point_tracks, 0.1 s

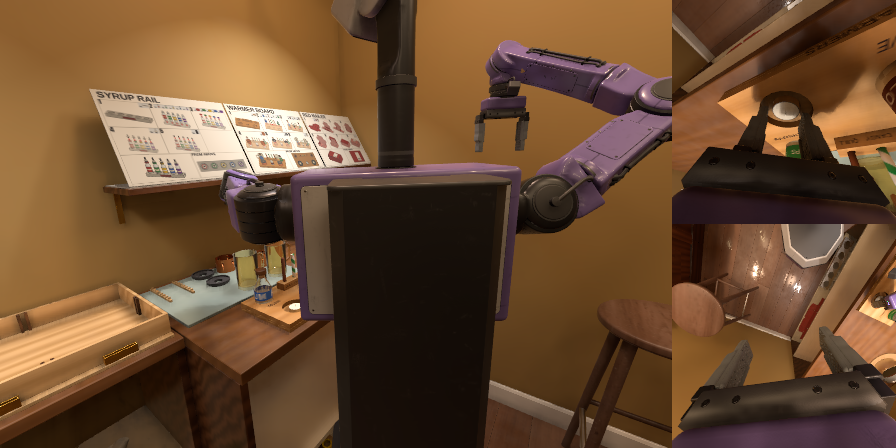R 438 -207 802, 4 97 23, -100 2 8, 94. L 42 154 1010, -5 83 55, -97 10 -22, 44. Base. Camera 428, -4 -97 -23
0: (502.2, 98.1, 0.774)
1: (520.5, 145.0, 0.797)
2: (476.2, 146.8, 0.806)
10: (350.0, 240.3, 0.944)
11: (338.3, 269.9, 1.003)
12: (356.3, 267.5, 1.018)
base: (0.000, 0.000, 0.000)

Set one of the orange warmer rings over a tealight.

0: (501.9, 98.0, 0.774)
1: (520.3, 144.8, 0.797)
2: (476.0, 146.7, 0.806)
10: (347.3, 234.7, 0.945)
11: (338.2, 265.8, 1.002)
12: (357.0, 264.5, 1.005)
